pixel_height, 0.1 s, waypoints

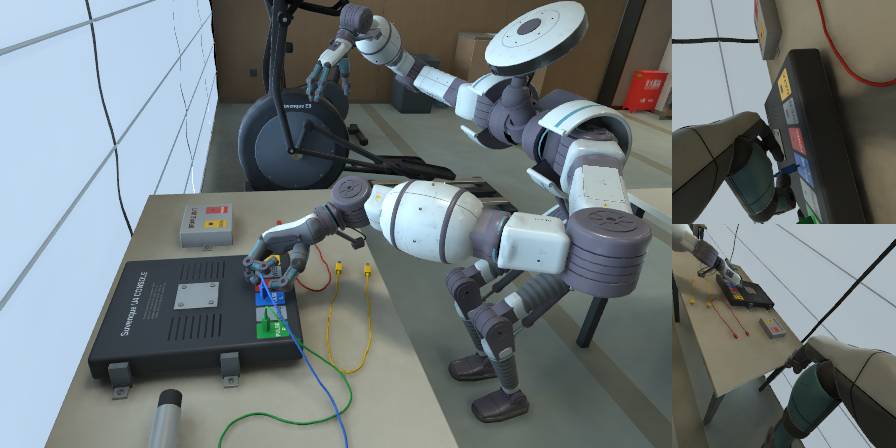R 2 345 1528, 0 100 0, -73 0 -68, 119, tips 21 -14 152, 30 130 154, 6 130 154. L -121 542 724, -37 50 -78, 88 -9 -47, 9, tips 24 -37 133, 26 -80 135, 9 -54 93. Base. Camera 635, 2 48 88, 100 -5 0

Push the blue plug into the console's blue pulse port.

R331093289500501500500t500500500i500500500m500500500 L258284104500500500501t500501500i499500500m500500500 B500500500
